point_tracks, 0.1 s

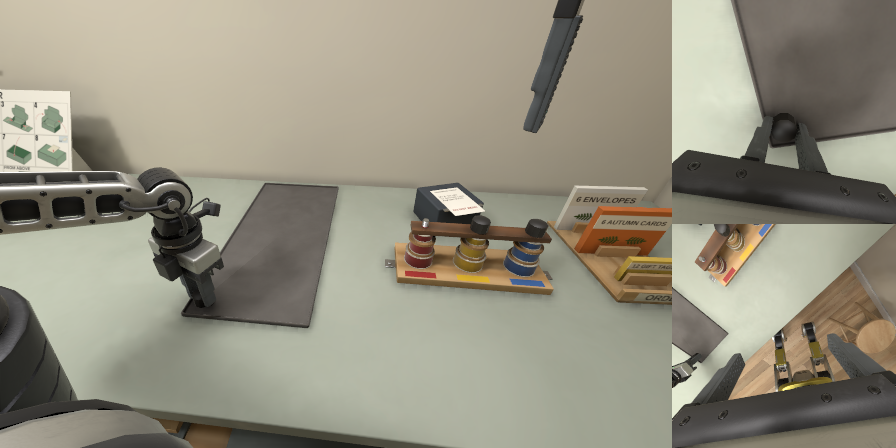R 204 -64 208, 0 82 57, 80 35 -49, 110. L -245 127 556, 0 82 57, 87 28 -40, 31. Base. Head 37 35. Camera 447, 0 -82 -57
0: (786.9, -136.4, 0.139)
1: (530.0, 111.9, 0.240)
2: (782.4, 150.1, 0.176)
10: (181.0, 241.1, 0.487)
11: (210.1, 298.3, 0.546)
12: (190.5, 287.9, 0.566)
base: (0.000, 0.000, 0.000)
head: (0.647, 0.612)

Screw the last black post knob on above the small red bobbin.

10: (179.3, 226.4, 0.472)
11: (207.4, 285.8, 0.533)
12: (191.1, 277.7, 0.549)
head: (0.648, 0.612)
